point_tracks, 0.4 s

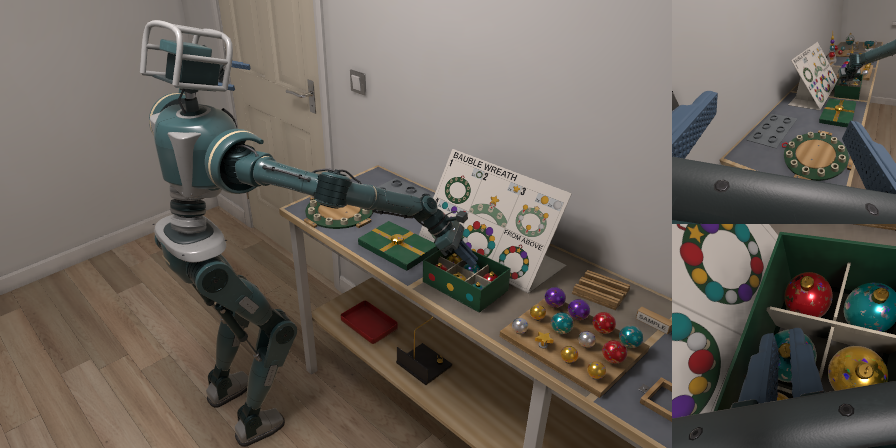R 390 103 1726, 69 71 15, -35 51 -78, 12. L -343 -521 2130, 92 22 -32, -37 75 -55, 110. Base. Camera 1915, -6 -85 -53
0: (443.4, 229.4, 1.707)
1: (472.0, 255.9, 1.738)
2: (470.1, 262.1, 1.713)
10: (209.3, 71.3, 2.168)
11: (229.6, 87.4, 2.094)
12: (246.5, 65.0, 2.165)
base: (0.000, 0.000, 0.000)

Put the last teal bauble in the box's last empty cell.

0: (443.4, 230.5, 1.708)
1: (471.9, 257.2, 1.738)
2: (470.1, 262.9, 1.715)
10: (209.3, 71.3, 2.168)
11: (229.5, 87.4, 2.094)
12: (246.5, 64.9, 2.165)
